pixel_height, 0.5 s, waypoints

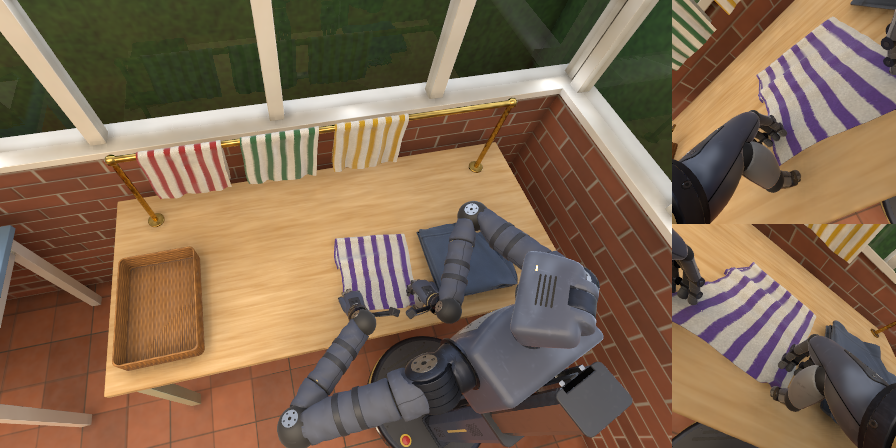R 301 1240 415, -8 100 -2, -22 0 98, 32, tips 15 24 125, 20 69 126, 4 72 126, -14 71 124, -30 74 111. L 107 1249 379, 3 100 -4, 22 -5 -97, 59, tips 15 -12 125, 21 -86 125, 3 -86 125, -12 -82 122, -27 -84 110. Base. Camera 1273, 3 87 50, 100 -3 0

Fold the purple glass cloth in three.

R413299046500500500524t500487499i501513498m500510499r502511498l502511498 L355307042500500500497t500500500i500503500m501504500r500499500l500499500
